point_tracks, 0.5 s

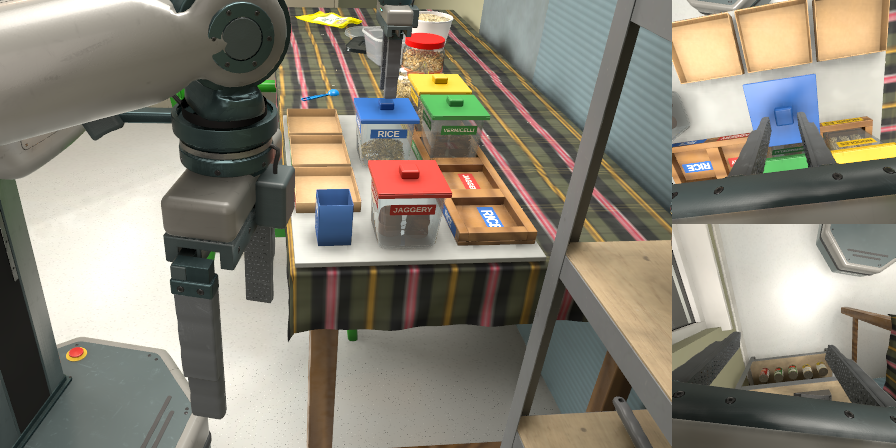R -82 95 529, -4 85 53, 17 -51 84, 128. L 104 -273 1279, -3 85 52, -10 -52 85, 40. Base. Camera 607, 4 -85 -52
0: (229.4, 213.3, 0.466)
1: (205.5, 404.7, 0.467)
2: (259.9, 284.5, 0.592)
10: (392.0, 26.0, 1.216)
11: (384.7, 81.7, 1.304)
12: (389.7, 92.0, 1.254)
base: (0.000, 0.000, 0.000)

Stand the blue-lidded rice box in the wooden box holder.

0: (229.8, 213.5, 0.466)
1: (205.8, 404.9, 0.467)
2: (260.2, 284.7, 0.592)
10: (391.2, 33.9, 1.224)
11: (383.7, 88.8, 1.312)
12: (388.6, 99.3, 1.261)
